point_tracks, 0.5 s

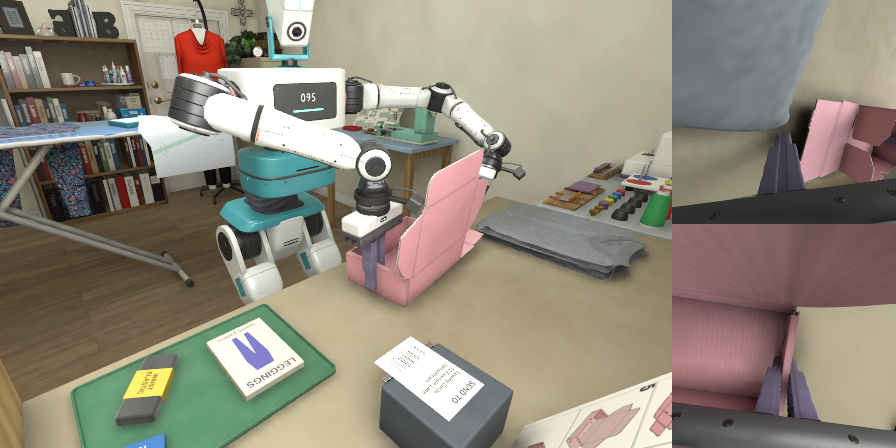R 79 119 742, 6 89 45, -69 36 -62, 9. L 356 11 1006, -40 92 -5, -27 -17 -95, 0. Base. Camera 1213, 0 -92 -40
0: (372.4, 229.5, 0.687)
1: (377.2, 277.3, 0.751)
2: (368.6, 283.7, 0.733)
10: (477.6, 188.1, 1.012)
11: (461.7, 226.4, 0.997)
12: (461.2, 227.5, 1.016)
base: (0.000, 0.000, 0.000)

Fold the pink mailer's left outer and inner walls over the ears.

0: (372.4, 231.9, 0.691)
1: (375.4, 280.4, 0.751)
2: (369.4, 284.8, 0.739)
10: (471.8, 175.5, 0.955)
11: (455.4, 216.9, 0.947)
12: (455.8, 218.0, 0.965)
